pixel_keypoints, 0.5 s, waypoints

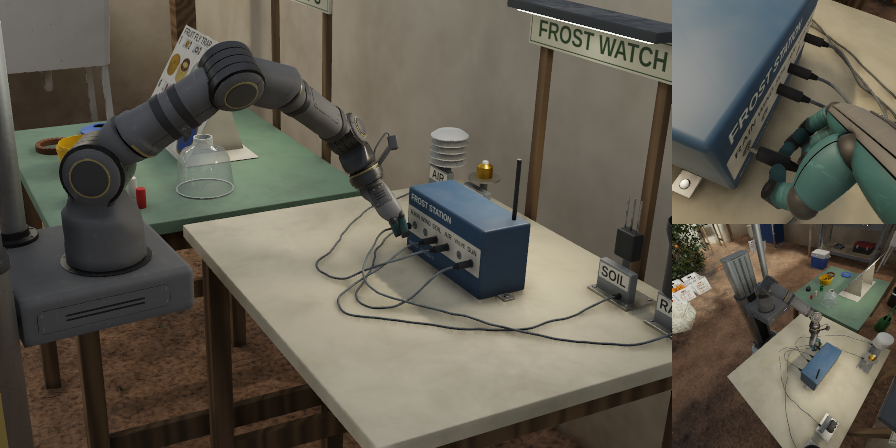R 123 14 1741, 32 63 71, 34 62 -70, 3, tips 14 27 90, 15 48 92, 5 37 55. Camera 728, 1 -92 -38

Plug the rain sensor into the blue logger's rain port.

R547447501562505500566513502t502513494i503487491m500500500
